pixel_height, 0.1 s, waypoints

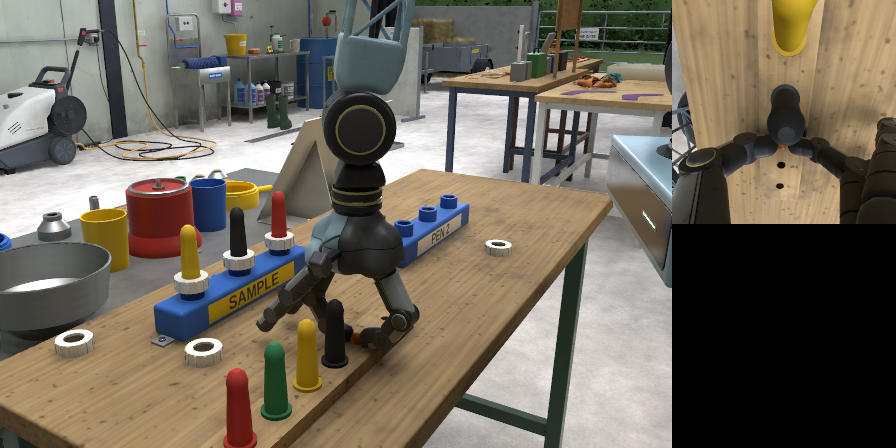R 26 402 742, 0 100 0, -86 0 51, 11, tips 0 -20 157, 30 120 161, 0 15 159, -30 120 161. Base. Camera 425, 0 31 95, 100 0 0

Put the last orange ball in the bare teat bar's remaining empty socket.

R356326040500500500489t500502500i500493506m500497499r500493506 B499500501
